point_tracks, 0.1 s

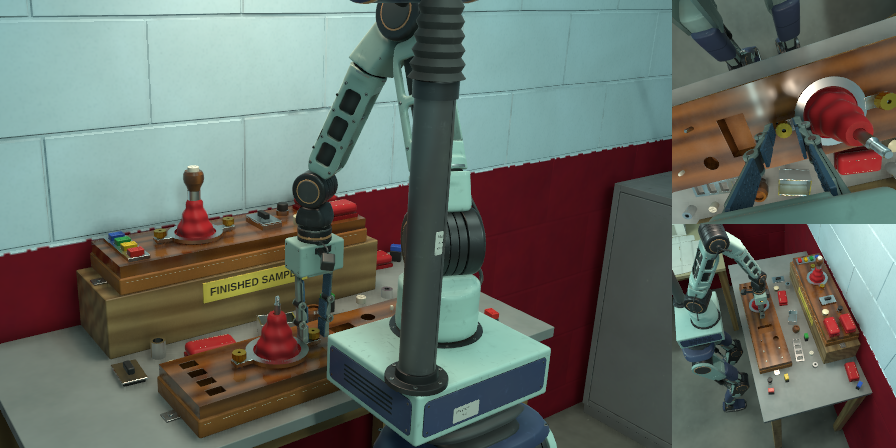R -44 198 1465, -2 95 32, -83 16 -53, 33. Base. Camera 751, 3 -95 -32
0: (313.1, 268.4, 1.427)
1: (323.9, 323.1, 1.480)
2: (300.3, 329.6, 1.451)
base: (0.000, 0.000, 0.000)

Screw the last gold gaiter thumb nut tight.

0: (313.3, 268.5, 1.427)
1: (319.7, 323.1, 1.480)
2: (304.9, 329.8, 1.451)
